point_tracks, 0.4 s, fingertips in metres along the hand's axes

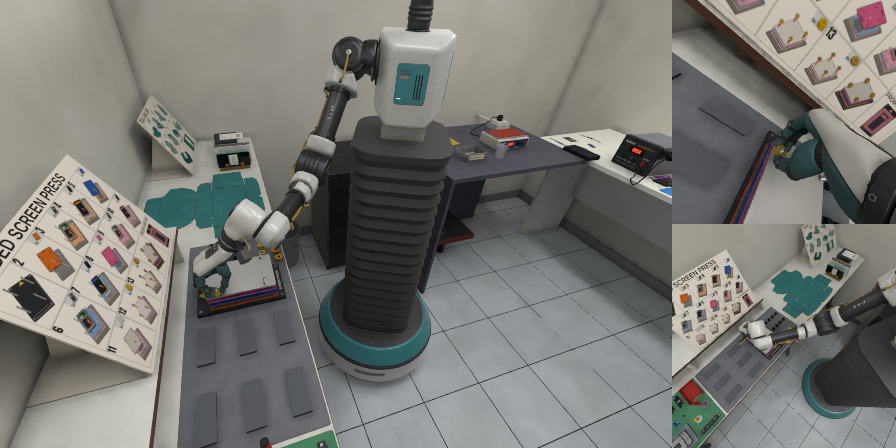R -306 168 808, -3 80 60, -95 16 -27, 10, tips 15 34 124, 24 59 125, 6 59 125, -10 43 56, -22 42 51. Base. Camera 702, 3 -80 -60
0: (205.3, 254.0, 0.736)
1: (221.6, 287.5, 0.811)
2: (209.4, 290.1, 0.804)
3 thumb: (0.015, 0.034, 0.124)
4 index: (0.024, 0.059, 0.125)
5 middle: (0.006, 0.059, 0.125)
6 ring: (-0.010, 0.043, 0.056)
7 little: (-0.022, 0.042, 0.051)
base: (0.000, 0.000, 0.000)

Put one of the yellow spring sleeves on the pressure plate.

0: (205.4, 254.4, 0.736)
1: (224.2, 287.2, 0.814)
2: (206.8, 290.8, 0.803)
3 thumb: (0.015, 0.026, 0.124)
4 index: (0.024, 0.068, 0.125)
5 middle: (0.006, 0.067, 0.125)
6 ring: (-0.011, 0.042, 0.057)
7 little: (-0.022, 0.041, 0.053)
